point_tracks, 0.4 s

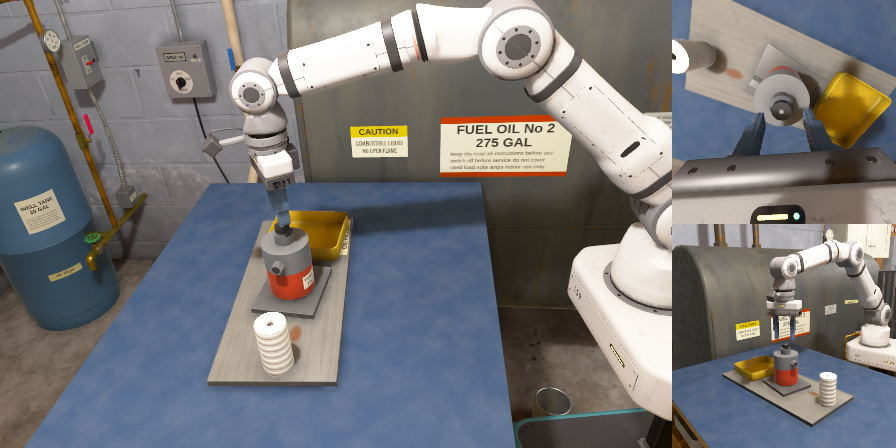R -99 -23 929, 9 83 55, -37 -48 79, 46. Camera 679, -9 -83 -55
0: (266.9, 147.1, 0.863)
1: (283.6, 218.5, 0.903)
2: (272.7, 201.1, 0.955)

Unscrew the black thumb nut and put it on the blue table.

0: (269.2, 160.4, 0.873)
1: (284.8, 229.2, 0.917)
2: (275.4, 213.7, 0.962)
